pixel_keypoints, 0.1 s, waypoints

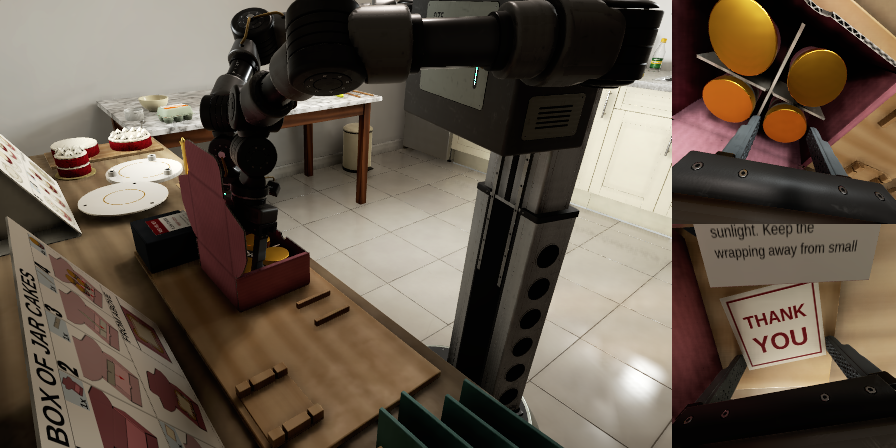R -243 16 1056, -2 88 47, -74 -33 59, 110. L -178 72 829, -15 95 29, 80 29 -53, 65. Base. Camera 528, 1 -89 -46

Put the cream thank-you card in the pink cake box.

R396441502415521505387498497 L412465501423566498391542502 B500500500
